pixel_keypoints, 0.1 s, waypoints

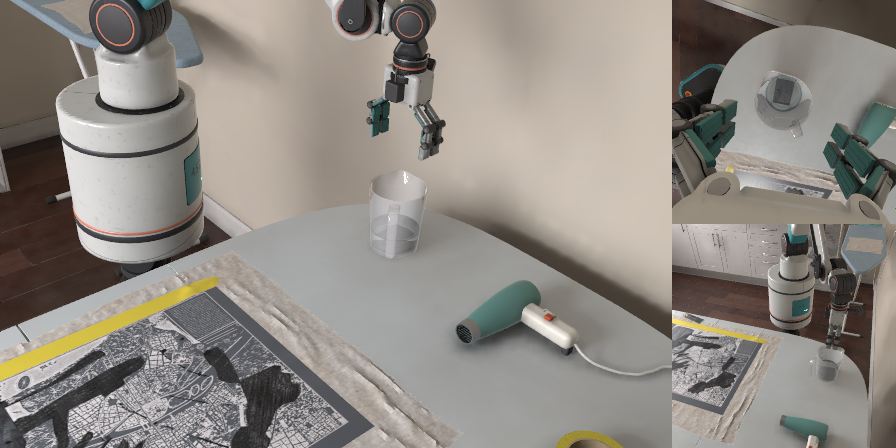R 132 -157 1501, -3 84 54, 69 41 -60, 120. Camera 917, 3 -84 -54

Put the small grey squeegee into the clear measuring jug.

done
